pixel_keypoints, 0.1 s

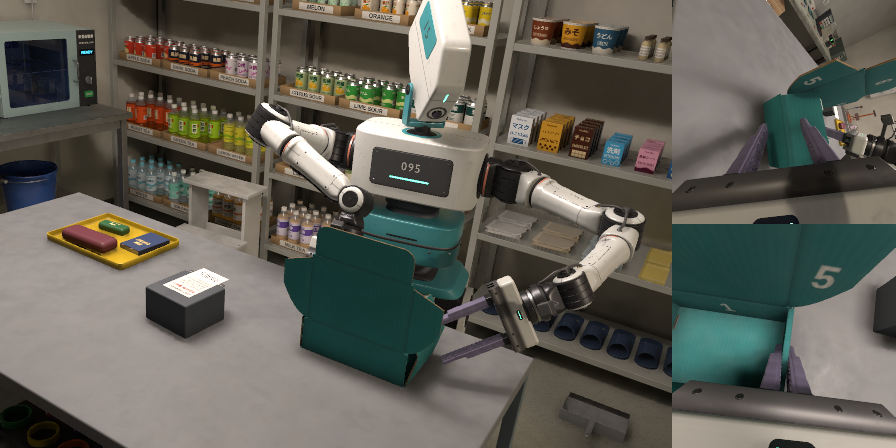R -33 201 1343, -29 96 -2, -87 -26 41, 9. L 197 220 1223, -91 39 15, -40 -91 -9, 60. Base. Camera 718, 9 -92 -37

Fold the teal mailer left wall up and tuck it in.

R499565502488650504478646502 L653629505585635505603696504 B500500500
